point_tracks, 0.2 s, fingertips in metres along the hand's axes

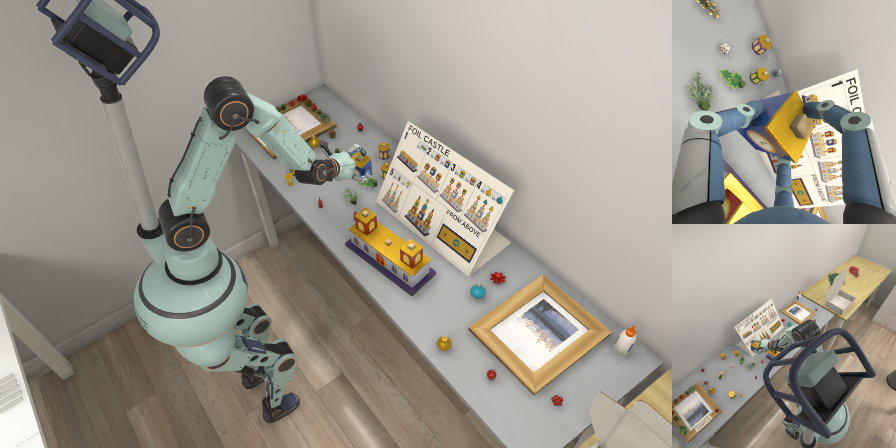R 77 -195 1812, 58 -18 79, 79 -9 -60, 54, tips 0 -35 146, 28 17 146, -32 18 146. Base. Camera 1474, -10 -65 -75
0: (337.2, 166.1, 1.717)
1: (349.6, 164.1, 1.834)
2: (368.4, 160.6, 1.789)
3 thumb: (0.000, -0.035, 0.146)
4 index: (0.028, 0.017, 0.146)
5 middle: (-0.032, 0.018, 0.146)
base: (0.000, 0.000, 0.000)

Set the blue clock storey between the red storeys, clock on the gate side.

0: (346.3, 174.3, 1.684)
1: (361.6, 171.3, 1.795)
2: (376.8, 169.0, 1.758)
3 thumb: (0.000, -0.018, 0.140)
4 index: (0.009, 0.006, 0.138)
5 middle: (-0.010, 0.003, 0.137)
